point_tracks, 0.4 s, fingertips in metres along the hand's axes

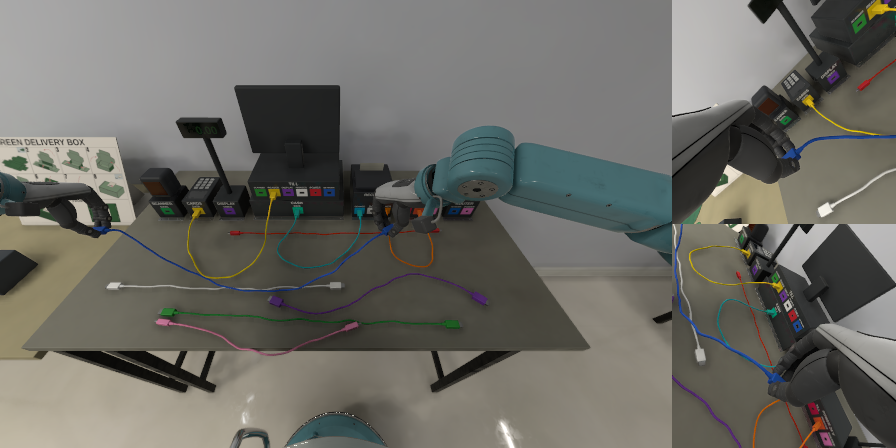R 108 8 468, 3 68 73, -58 -58 57, 9, tips 14 34 124, 21 58 125, 4 58 125. L -496 8 468, -5 70 71, 6 71 -70, 9, tips 14 -34 124, 20 -58 125, 4 -58 126. Base. Head 0 46. Camera 518, 0 -70 -71
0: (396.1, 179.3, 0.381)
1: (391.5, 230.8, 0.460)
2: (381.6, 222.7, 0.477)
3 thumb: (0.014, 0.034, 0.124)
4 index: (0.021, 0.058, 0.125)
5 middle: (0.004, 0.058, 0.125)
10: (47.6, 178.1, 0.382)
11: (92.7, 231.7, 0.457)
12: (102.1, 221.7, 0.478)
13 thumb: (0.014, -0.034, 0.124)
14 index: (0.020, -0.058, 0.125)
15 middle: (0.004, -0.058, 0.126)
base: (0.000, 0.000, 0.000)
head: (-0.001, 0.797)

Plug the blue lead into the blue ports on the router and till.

0: (396.4, 179.2, 0.382)
1: (390.1, 229.4, 0.463)
2: (383.3, 223.8, 0.475)
3 thumb: (0.016, 0.054, 0.117)
4 index: (0.020, 0.046, 0.120)
5 middle: (0.004, 0.051, 0.122)
10: (48.4, 177.8, 0.383)
11: (94.7, 229.9, 0.461)
12: (101.2, 223.0, 0.475)
13 thumb: (0.015, -0.054, 0.117)
14 index: (0.020, -0.045, 0.120)
15 middle: (0.004, -0.051, 0.123)
base: (0.080, -0.063, 0.003)
head: (0.001, 0.797)
